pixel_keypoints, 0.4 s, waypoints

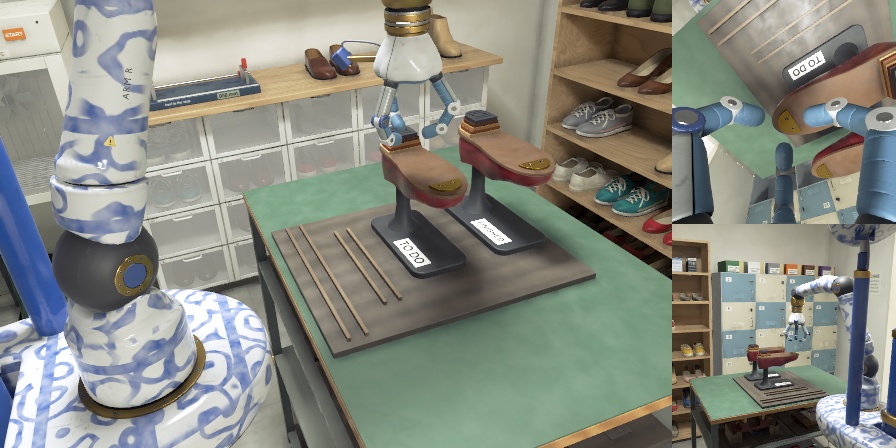R 104 -126 801, 7 85 52, 66 -43 61, 40, tips 0 -28 133, 24 14 133, -24 14 132. Base. Camera 566, -7 -86 -50

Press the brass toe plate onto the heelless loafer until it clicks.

R542222490532359492556340489t500499500i500500499m500500500 B500500500
